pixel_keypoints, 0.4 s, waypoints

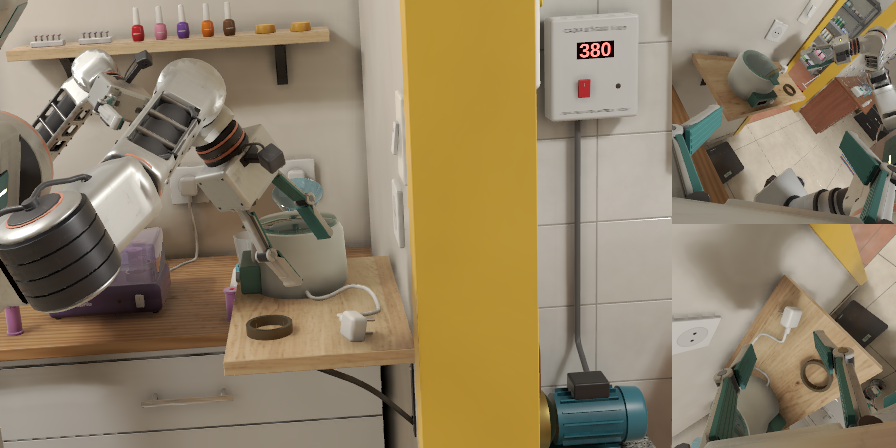R -42 36 1395, 53 72 45, -44 69 -57, 78. L -320 -156 1850, 54 51 -67, -68 -19 -70, 144. Camera 527, -6 -96 -26

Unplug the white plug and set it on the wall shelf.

R414435499482495500447575497 L292323500281349500355384500
